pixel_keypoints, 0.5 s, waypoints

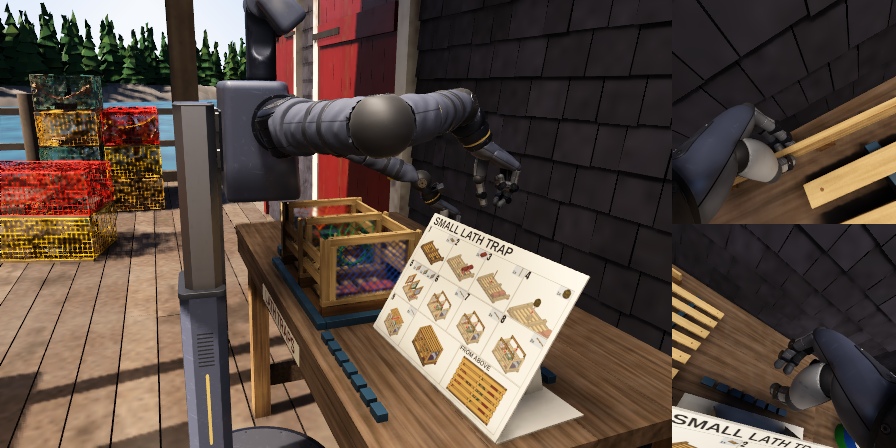R 331 -49 1057, -2 96 27, 96 -6 27, 19, tips 15 30 125, 24 64 126, 6 64 125, -10 40 66, -22 39 60. L 400 42 1741, 2 100 8, -94 5 -33, 4, tips 15 -36 124, 24 -54 126, 6 -55 124, -9 -40 59, -21 -40 53. Base. Camera 545, 2 -96 -27

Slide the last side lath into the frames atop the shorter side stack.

R639374554624455552644454554t500495500i500505500m500505500r500501499l500500500 L611434477609487478612487476t503479492i497512495m500508497r499498498l500499498 B500500500
